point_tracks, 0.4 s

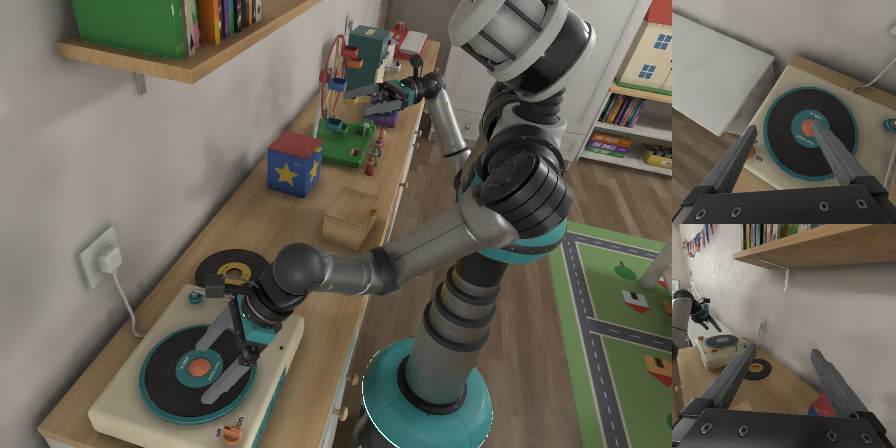R 54 -291 1068, -86 30 -41, -51 -59 63, 80. L -194 218 673, -63 70 34, -31 -63 71, 80. Camera 1462, 10 -78 -61
0: (397.8, 92.5, 1.117)
1: (369.0, 110.4, 1.036)
2: (346.5, 92.8, 1.099)
10: (251.8, 317.9, 0.633)
11: (202.9, 340.5, 0.709)
12: (210.0, 397.7, 0.638)

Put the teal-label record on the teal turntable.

0: (397.8, 92.6, 1.118)
1: (369.0, 110.6, 1.037)
2: (346.5, 92.9, 1.100)
10: (275.4, 278.2, 0.598)
11: (221.6, 306.5, 0.674)
12: (231.2, 363.1, 0.603)
